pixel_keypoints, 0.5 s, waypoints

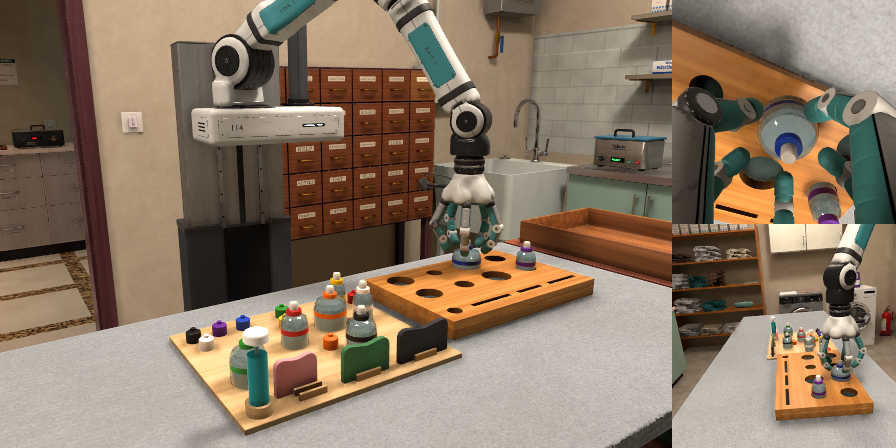R 269 42 1126, 1 97 23, 100 -2 2, 63, tips 0 -40 146, 38 -12 146, 23 32 146, -23 32 146, -38 -12 146. Base. Camera 382, -1 -97 -23

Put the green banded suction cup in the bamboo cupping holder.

R603421423579514423625512428t500501500i501500500m501501501r500500500l499499500 B500500500
